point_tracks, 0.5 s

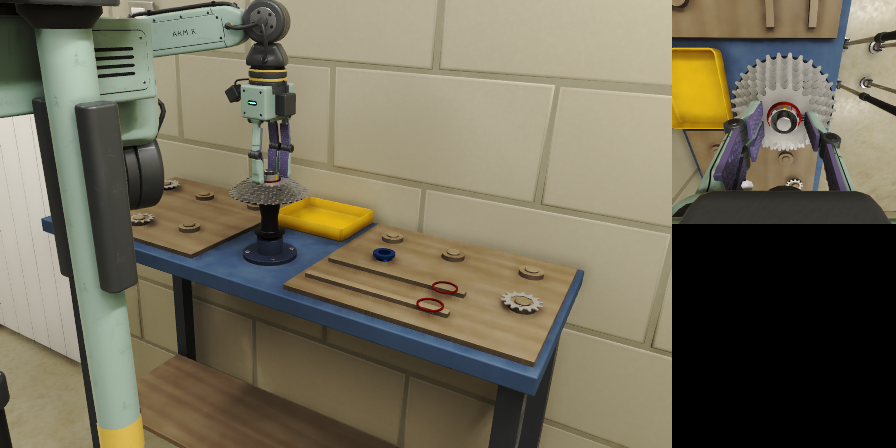R -118 -95 997, -3 94 35, -51 28 -81, 49. Base. Camera 424, 3 -94 -35
0: (267.1, 99.5, 0.955)
1: (279.4, 164.8, 1.025)
2: (255.7, 172.8, 0.969)
base: (0.000, 0.000, 0.000)

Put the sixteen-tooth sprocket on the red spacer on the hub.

0: (248.2, 90.7, 0.999)
1: (265.8, 152.6, 1.079)
2: (232.4, 162.3, 1.003)
